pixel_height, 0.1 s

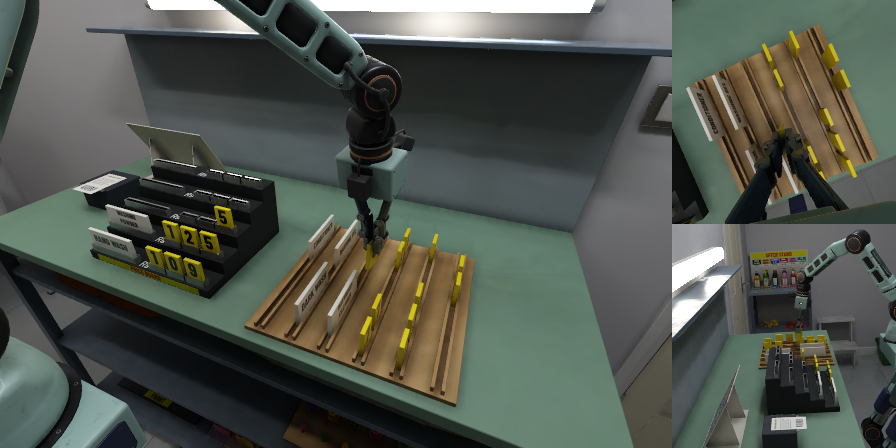R 72 361 514, 10 99 14, 85 -1 -53, 7. Base. Camera 505, 0 53 85, 100 -1 0

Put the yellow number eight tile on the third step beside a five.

R355220175499519501493 B500500500
